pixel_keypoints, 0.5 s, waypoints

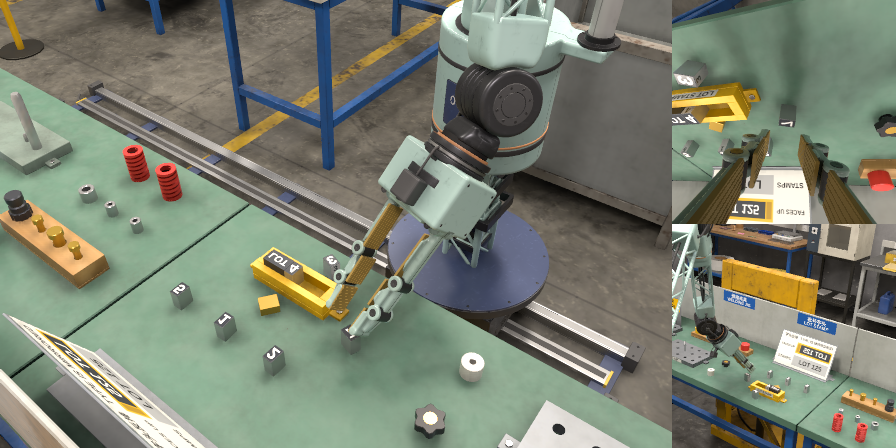R 26 116 848, -52 82 24, 55 54 -63, 44. Camera 735, -3 -75 -67

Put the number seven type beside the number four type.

R564534517505613516533660514
